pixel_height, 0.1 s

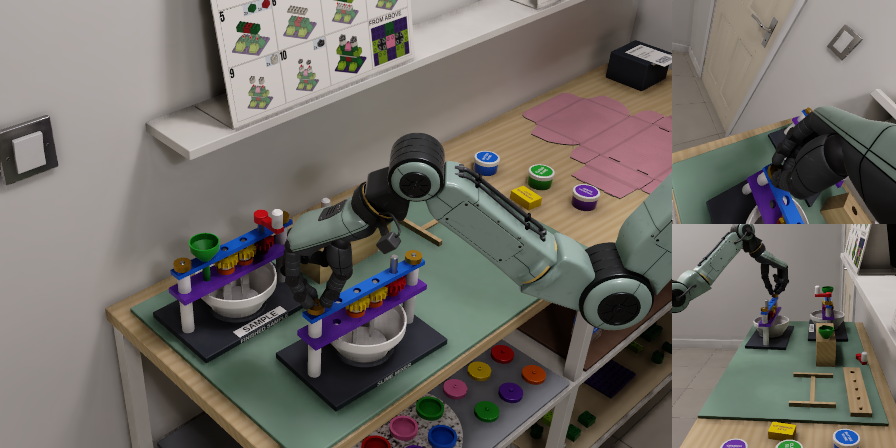R -6 819 993, -1 100 0, -96 -1 27, 6, tips 19 43 149, 31 67 149, 8 69 150, -13 48 80. Base. Camera 1000, 1 57 82, 100 -3 0

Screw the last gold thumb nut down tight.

R316299173500542499502t500500500i500504502m500500501r500500500 B500500500
